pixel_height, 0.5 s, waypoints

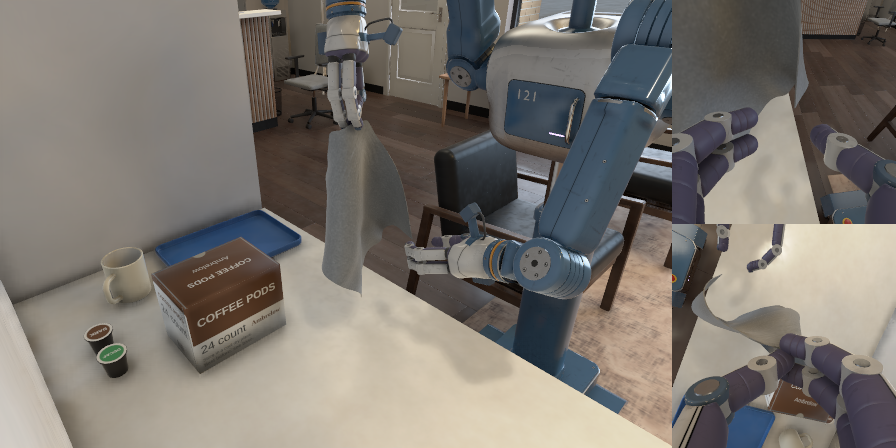R 19 209 700, 4 95 -30, -36 -27 -89, 0, tips 0 -1 142, 12 5 146, -12 3 145. L 144 426 668, -52 34 78, 83 0 56, 40, tips 0 29 145, 12 -28 147, -12 -28 147. Camera 595, -1 49 87, 100 3 0

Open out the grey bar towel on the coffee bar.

R350119386500500500500t500514491i500484492m500488493 L407223185500515500492t500496500i500503500m500503500
